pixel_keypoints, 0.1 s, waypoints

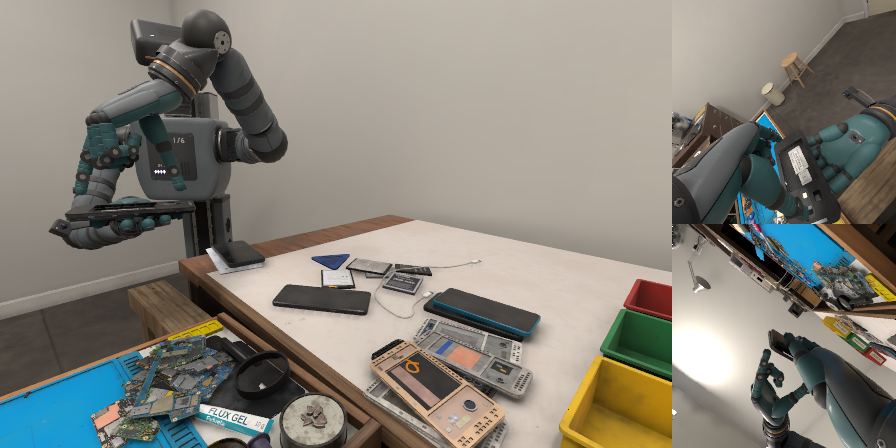R -303 -79 461, 29 -75 -60, 56 64 -53, 29, tips 55 104 74, 27 144 97, 5 153 102, -18 145 97, -40 124 84. L -273 -54 441, -2 98 21, 85 -10 52, 69, tips 15 10 124, 15 -104 124, 6 -44 74, -10 -40 66, -21 -39 60. Camera 269, 1 -97 -24

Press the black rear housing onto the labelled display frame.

R293509500282399503290431497t501499500i500500500m500500500r500500500l500500500 L286301501332441499258445504t499500500i500500500m500500500r500500500l500501499
